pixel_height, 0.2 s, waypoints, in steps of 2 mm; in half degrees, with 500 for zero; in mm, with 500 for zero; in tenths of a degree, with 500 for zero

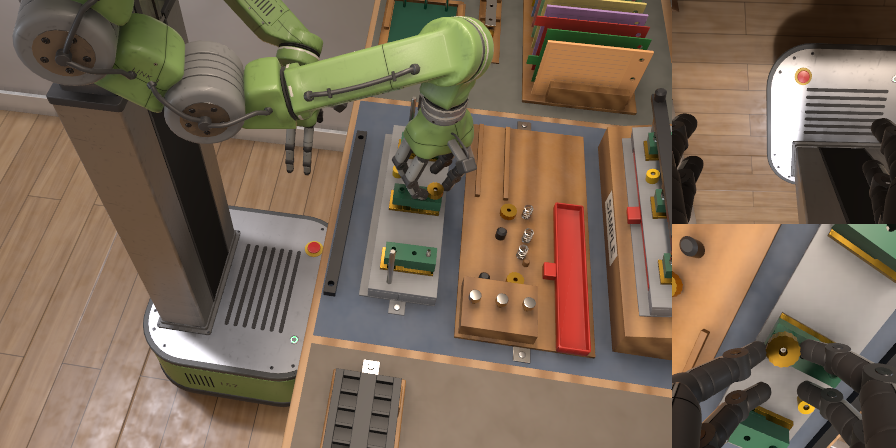R 137 799 623, -1 100 0, -92 0 -38, 23, tips 18 -20 146, 18 19 146, -18 18 146, -18 -19 146. L -74 1090 955, 0 100 0, -16 0 -99, 126, tips 18 74 147, 18 -74 147, -18 -74 147, -18 74 147. Base. Camera 1692, -1 83 56, 100 1 0

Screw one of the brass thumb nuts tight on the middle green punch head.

R430178447500512500484t500504499i500495498m500494498r500505498 L304141301500500500500 B500500500
